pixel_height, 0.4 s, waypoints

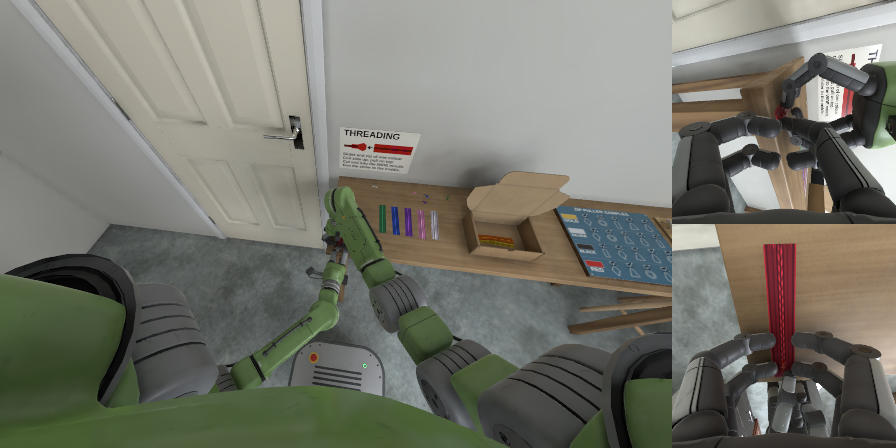R 14 751 414, 1 100 3, 98 0 -18, 15, tips 18 -15 130, 18 15 130, -18 16 131, -18 -15 131. L 13 744 374, 18 25 95, 21 -95 21, 0, tips 0 2 147, 18 -11 108, -18 -11 109, -18 12 109. Base. Camera 753, 0 84 55, 100 0 0

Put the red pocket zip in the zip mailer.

R339241000500500500494t500504501i500495501m500495500r500506500 L338249007500500500500t500498499i500500500m500500500r500500500 B500500500
